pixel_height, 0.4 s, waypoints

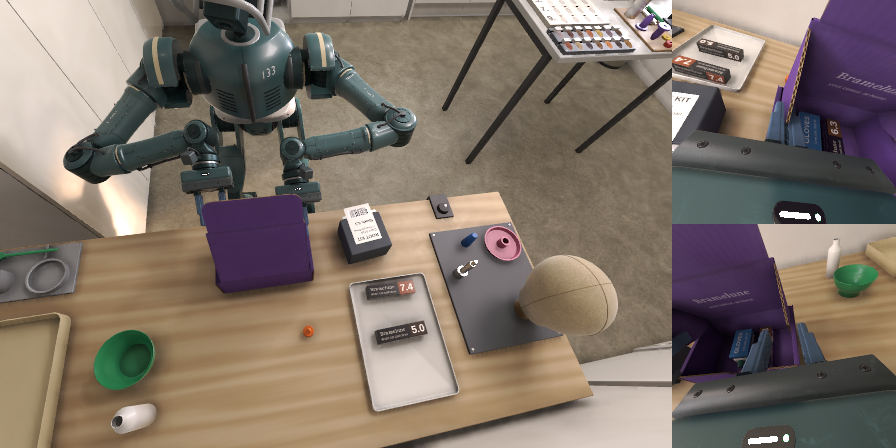R -231 700 346, 20 40 -90, -97 -3 -23, 38. L -16 727 335, 18 40 -90, -98 -1 -21, 2. Base. Camera 853, 8 89 44, 100 -9 0

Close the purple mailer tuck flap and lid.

R221185247507460530547 L303231125499500500498 B500500500
